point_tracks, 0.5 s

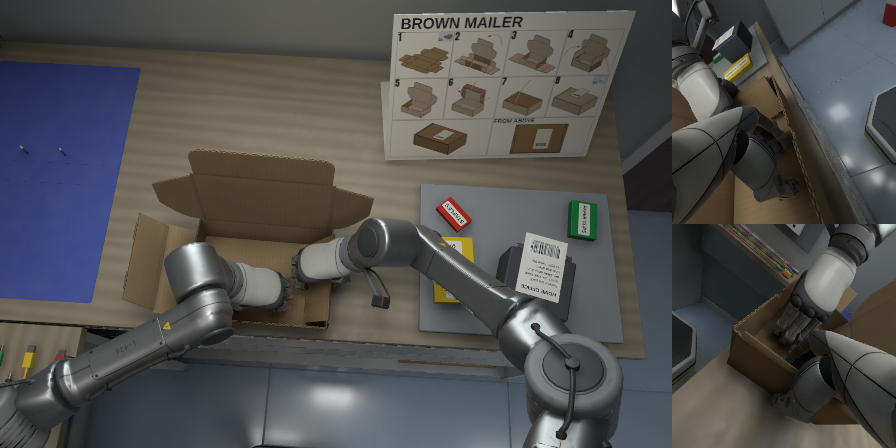R -26 111 1025, 2 34 94, -100 -2 3, 22, tips 15 30 133, 25 70 132, 7 67 132, -11 76 130. L -150 149 995, -25 31 92, -96 1 -26, 48, tips 13 -18 134, 25 -81 135, 6 -83 135, -11 -85 131. Base. Camera 1882, 0 -33 -94
0: (317.7, 264.7, 0.912)
1: (332.3, 281.5, 1.024)
2: (310.1, 281.0, 1.026)
3: (0.015, 0.030, 0.133)
4: (0.025, 0.070, 0.132)
5: (0.007, 0.067, 0.132)
6: (-0.011, 0.076, 0.130)
10: (262.1, 291.1, 0.885)
11: (235.4, 304.3, 0.986)
12: (272.3, 302.6, 1.004)
13: (0.013, -0.018, 0.134)
14: (0.025, -0.081, 0.135)
15: (0.006, -0.083, 0.135)
16: (-0.011, -0.085, 0.131)
base: (0.000, 0.000, 0.000)

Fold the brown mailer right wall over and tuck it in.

0: (327.7, 264.7, 0.911)
1: (329.4, 281.2, 1.025)
2: (313.9, 280.5, 1.022)
3: (0.008, 0.067, 0.116)
4: (0.024, 0.058, 0.132)
5: (0.006, 0.065, 0.132)
6: (-0.011, 0.066, 0.127)
10: (262.8, 292.4, 0.895)
11: (234.9, 305.4, 0.995)
12: (272.7, 303.6, 1.014)
14: (0.025, -0.086, 0.136)
15: (0.006, -0.084, 0.135)
base: (0.000, 0.000, -0.001)
